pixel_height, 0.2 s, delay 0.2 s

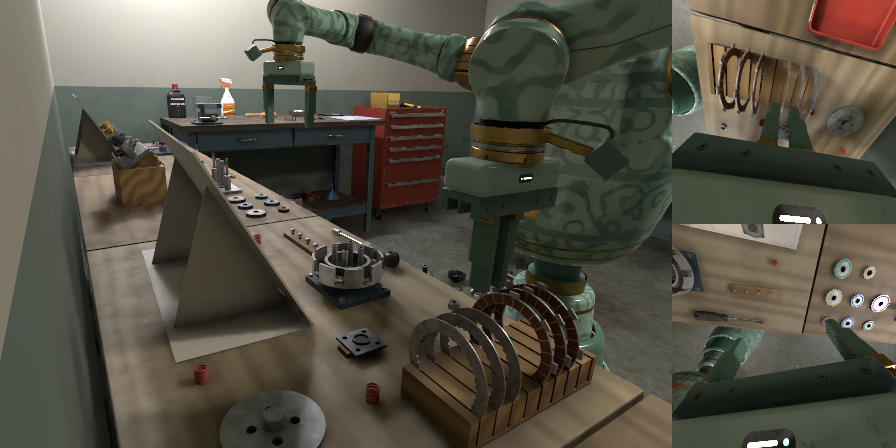R -102 81 976, -1 100 0, -78 -1 63, 110. L 160 185 404, -1 100 -1, -86 -1 -52, 13. Base. Camera 342, 1 31 95, 100 -2 0

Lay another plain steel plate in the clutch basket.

R288119261500500500500 L485287144500499499500 B500500500
